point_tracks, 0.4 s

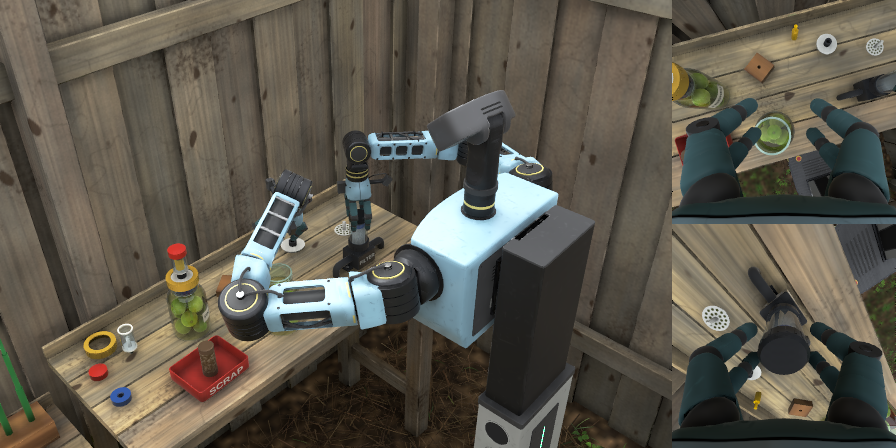R 60 -14 1977, 4 82 58, 15 57 -81, 54, tips 19 -35 131, 19 35 131, -19 35 131, -19 -35 131. L -139 25 1740, -21 45 87, 88 -30 37, 54, tips 19 35 131, 19 -35 131, -19 -35 131, -19 35 131. Base. Camera 1278, -3 -82 -58
0: (356.4, 180.1, 1.907)
1: (354.9, 210.2, 2.007)
2: (359.7, 225.6, 1.946)
3: (0.019, -0.035, 0.131)
4: (0.019, 0.035, 0.131)
5: (-0.019, 0.035, 0.131)
6: (-0.019, -0.035, 0.131)
10: (284.4, 210.1, 1.636)
11: (290.7, 228.9, 1.754)
12: (262.4, 238.4, 1.726)
13: (0.019, 0.035, 0.131)
14: (0.019, -0.035, 0.131)
15: (-0.019, -0.035, 0.131)
16: (-0.019, 0.035, 0.131)
base: (0.000, 0.000, 0.000)

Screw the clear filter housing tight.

0: (356.4, 179.9, 1.907)
1: (353.8, 210.3, 2.005)
2: (360.9, 225.1, 1.947)
3: (0.019, -0.033, 0.131)
4: (0.019, 0.033, 0.131)
5: (-0.019, 0.033, 0.131)
6: (-0.019, -0.033, 0.131)
10: (284.4, 210.1, 1.636)
11: (290.8, 228.8, 1.754)
12: (262.5, 238.4, 1.726)
15: (-0.019, -0.034, 0.131)
16: (-0.019, 0.034, 0.131)
